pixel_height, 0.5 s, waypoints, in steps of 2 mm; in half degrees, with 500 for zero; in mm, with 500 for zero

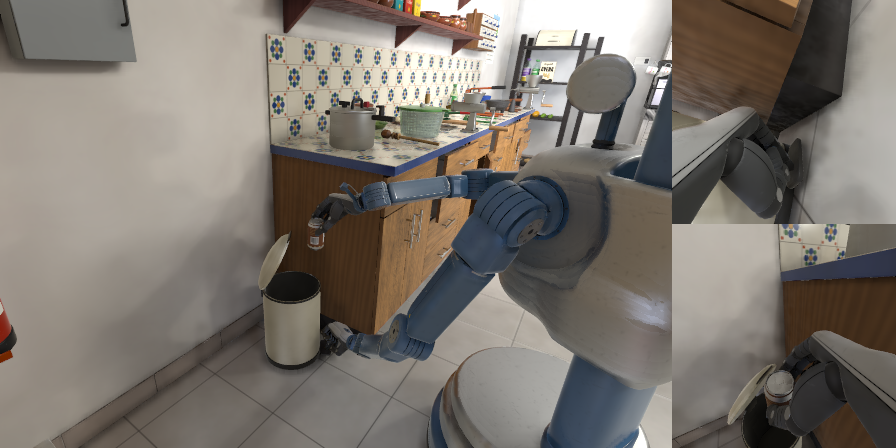R -54 544 1280, -64 77 -3, -22 -15 96, 55, tips 22 27 176, 29 104 178, 6 103 177, -17 98 173, -39 101 155. L -7 1165 1344, -62 76 20, 13 35 -93, 0, tips 29 -62 114, 25 -65 176, 9 -62 106, -14 -57 94, -32 -55 85. Camera 1201, 1 39 92, 100 -3 0

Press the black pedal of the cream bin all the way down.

R307247274498497498485t499510499i500493499m500498500r500500500l500500500 L326348011499500499500t500499500i499493502m500500500r500500500l500500500
